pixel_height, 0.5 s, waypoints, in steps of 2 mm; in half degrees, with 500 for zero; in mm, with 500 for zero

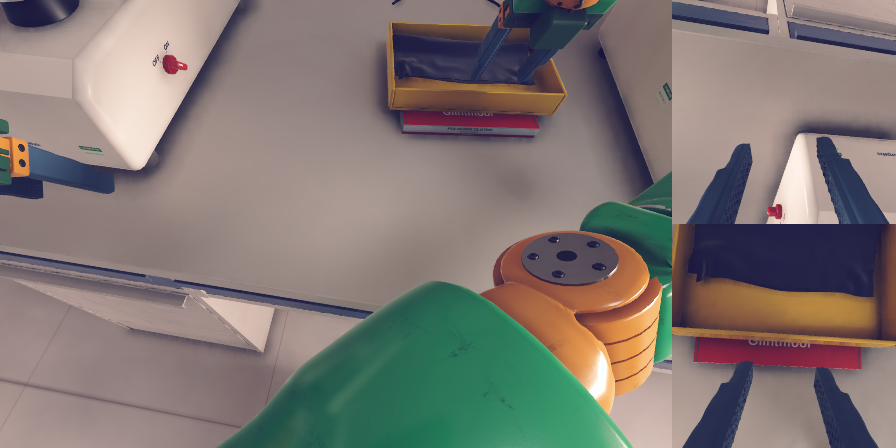R 209 270 380, 5 92 38, 100 -2 -8, 48. L -239 237 176, -6 89 46, -99 -1 -11, 51. Camera 1200, 0 87 50, 100 0 0

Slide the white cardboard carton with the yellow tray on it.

R501063470496500501493 L063184481500500500500
